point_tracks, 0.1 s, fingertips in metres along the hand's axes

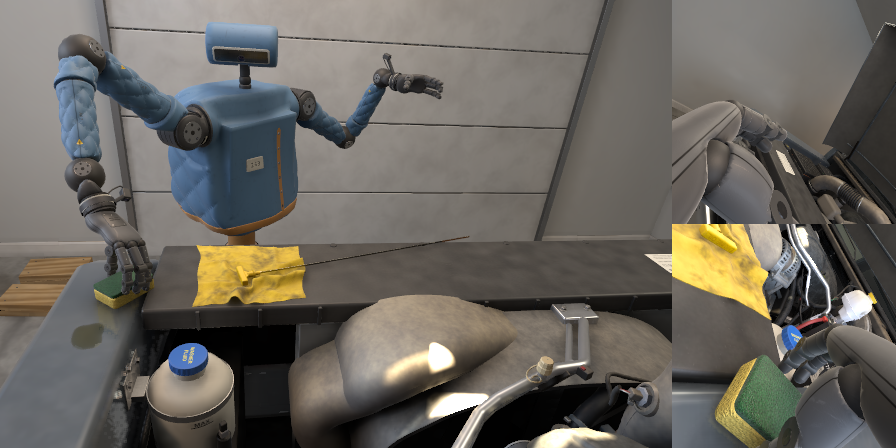R -418 109 929, -9 98 17, 86 16 -49, 74, tips 17 4 124, 28 94 125, 6 96 125, -17 96 121. L 297 -468 1600, 9 52 -85, -100 4 -8, 96, tips 17 13 122, 29 -106 124, 6 -107 125, -18 -107 121. Camera 578, 7 -89 -45
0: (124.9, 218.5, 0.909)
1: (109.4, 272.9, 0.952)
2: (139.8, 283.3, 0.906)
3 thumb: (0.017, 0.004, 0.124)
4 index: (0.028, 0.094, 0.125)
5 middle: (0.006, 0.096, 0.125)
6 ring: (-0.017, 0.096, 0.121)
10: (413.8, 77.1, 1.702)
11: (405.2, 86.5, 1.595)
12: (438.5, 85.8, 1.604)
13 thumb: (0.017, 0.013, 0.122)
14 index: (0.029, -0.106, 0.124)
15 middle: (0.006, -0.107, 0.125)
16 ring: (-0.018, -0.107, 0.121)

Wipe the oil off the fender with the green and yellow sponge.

0: (125.0, 221.2, 0.912)
1: (108.6, 275.2, 0.956)
2: (140.6, 286.1, 0.907)
3 thumb: (0.017, -0.001, 0.124)
4 index: (0.028, 0.094, 0.124)
5 middle: (0.006, 0.095, 0.125)
6 ring: (-0.017, 0.095, 0.121)
10: (413.8, 77.1, 1.702)
11: (405.3, 86.6, 1.595)
12: (438.6, 85.8, 1.604)
